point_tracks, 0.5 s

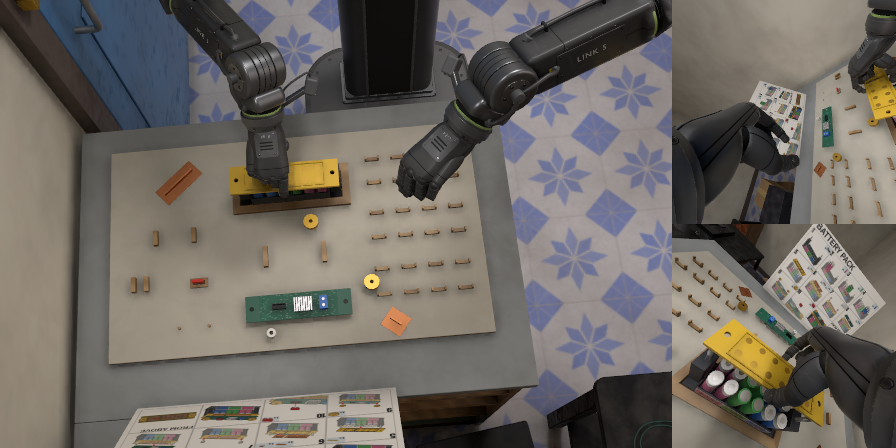R -86 -75 1343, 7 33 94, 6 94 -34, 30, tips 13 9 104, 13 65 105, 5 37 53, -9 35 47, -18 35 43. L 113 -54 1156, -5 50 86, 80 -50 33, 11, tips 12 -23 105, 13 -56 106, 5 -37 62, -8 -34 55, -18 -33 50. Base. Camera 1364, -6 -32 -95
0: (271.3, 145.2, 1.230)
1: (281.2, 162.4, 1.351)
2: (282.5, 190.7, 1.334)
3: (0.013, 0.009, 0.104)
4: (0.013, 0.065, 0.105)
5: (0.005, 0.037, 0.053)
6: (-0.009, 0.035, 0.047)
7: (-0.018, 0.035, 0.043)
10: (428.8, 132.5, 1.052)
11: (424.9, 178.8, 1.161)
12: (407.8, 189.5, 1.151)
13: (0.012, -0.023, 0.105)
14: (0.013, -0.056, 0.106)
15: (0.005, -0.037, 0.062)
16: (-0.008, -0.034, 0.055)
17: (-0.018, -0.033, 0.050)
base: (0.000, 0.000, 0.000)

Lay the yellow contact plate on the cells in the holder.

0: (270.9, 134.0, 1.236)
1: (281.0, 155.9, 1.355)
2: (282.0, 175.3, 1.344)
3: (0.013, 0.021, 0.103)
4: (0.014, 0.053, 0.103)
5: (0.005, 0.038, 0.053)
10: (429.0, 132.8, 1.052)
11: (425.3, 178.9, 1.161)
12: (407.9, 189.7, 1.151)
16: (-0.008, -0.034, 0.056)
